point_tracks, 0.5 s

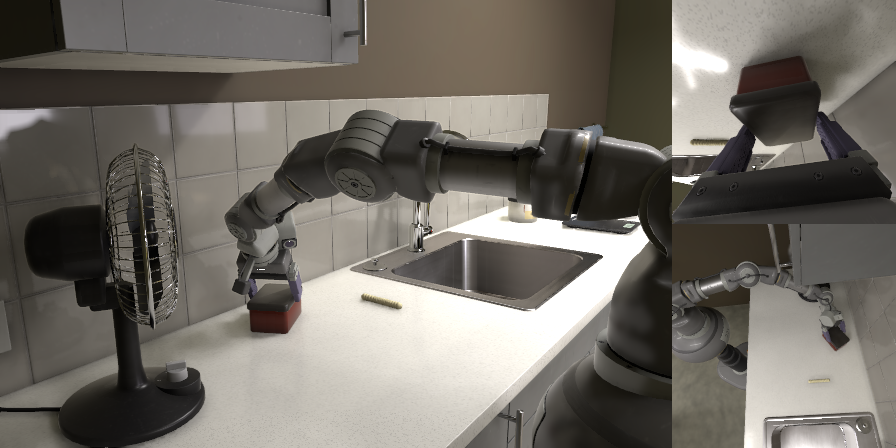R -125 140 1146, 12 68 72, -98 -2 19, 85. Camera 1365, -2 -97 -22
0: (261.5, 253.6, 1.060)
1: (298.9, 292.4, 1.136)
2: (249.9, 290.0, 1.156)

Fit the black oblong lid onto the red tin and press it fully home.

0: (261.5, 253.7, 1.062)
1: (296.4, 293.1, 1.137)
2: (252.6, 291.3, 1.155)
